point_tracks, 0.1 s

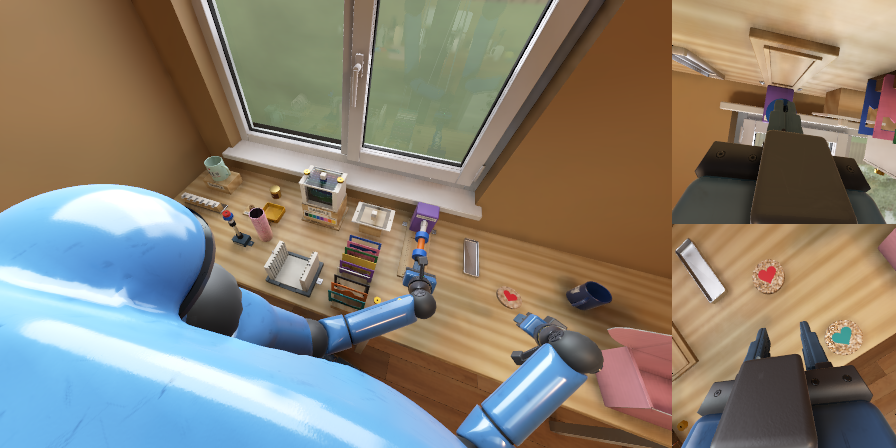R 562 298 653, 37 19 91, 68 61 -40, 45. L 299 157 823, 28 -29 91, -94 -27 21, 4. Base. Camera 842, 0 -61 -79
0: (548.1, 336.1, 0.544)
1: (516.5, 316.4, 0.667)
2: (539.4, 333.9, 0.640)
10: (418.4, 283.2, 0.713)
11: (413.1, 264.7, 0.825)
12: (419.8, 266.7, 0.821)
base: (0.000, 0.000, 0.000)

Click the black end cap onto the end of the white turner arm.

10: (418.6, 281.4, 0.717)
11: (412.9, 263.1, 0.830)
12: (420.4, 265.4, 0.824)
